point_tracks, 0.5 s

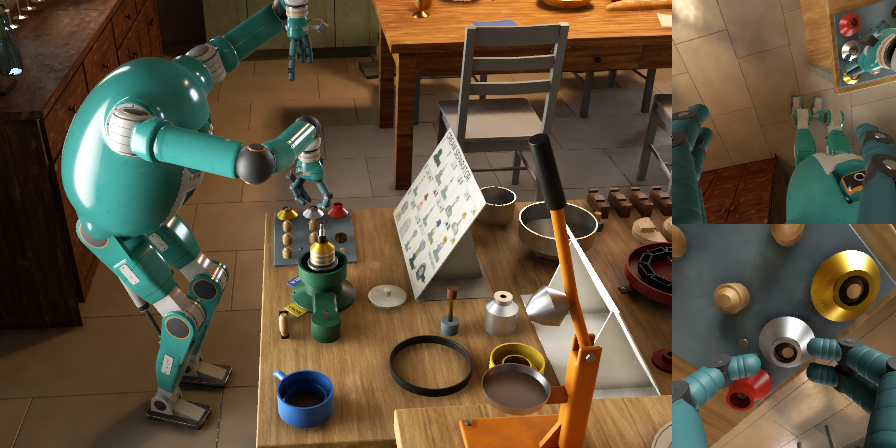R -64 -51 2215, 6 87 49, -75 -29 60, 36, tips 0 -27 129, 12 26 131, -12 26 131. L -104 -445 2232, 2 86 51, -24 50 -83, 126, tips 0 75 145, 12 -74 147, -12 -74 147. Base. Camera 1871, -2 -86 -51
0: (309.1, 166.1, 2.156)
1: (319.4, 207.6, 2.198)
2: (304.9, 202.1, 2.232)
3: (0.000, -0.027, 0.129)
4: (0.012, 0.026, 0.131)
5: (-0.012, 0.026, 0.131)
10: (296.4, 24.0, 2.171)
11: (291.0, 74.7, 2.172)
12: (305.2, 57.6, 2.293)
13: (0.000, 0.075, 0.145)
14: (0.012, -0.074, 0.147)
15: (-0.012, -0.074, 0.147)
base: (0.000, 0.000, 0.000)

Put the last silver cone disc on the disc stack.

0: (309.9, 169.9, 2.165)
1: (318.3, 210.7, 2.209)
2: (307.4, 206.7, 2.234)
3: (0.000, -0.021, 0.129)
4: (0.012, 0.018, 0.131)
5: (-0.012, 0.017, 0.131)
10: (296.5, 24.0, 2.172)
11: (291.0, 74.7, 2.172)
12: (305.2, 57.6, 2.294)
